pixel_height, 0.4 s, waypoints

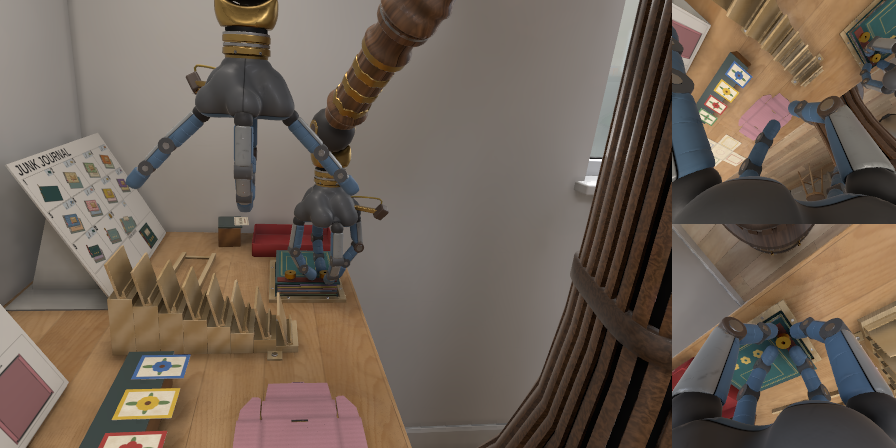R 0 375 864, 0 100 0, -95 1 -32, 33, tips 0 -26 178, 26 0 178, -1 26 178, -26 0 178. L -114 165 624, 0 100 0, -12 0 99, 24, tips 0 22 179, 146 0 157, 0 -21 178, -146 0 158. Base. Camera 434, 2 30 95, 100 -6 0

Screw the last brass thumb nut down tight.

R324269059500402500501t500499500i501500500m500501500r499500500 L246194269500500500501t500501500i500500500m500500500r500500500 B500500500
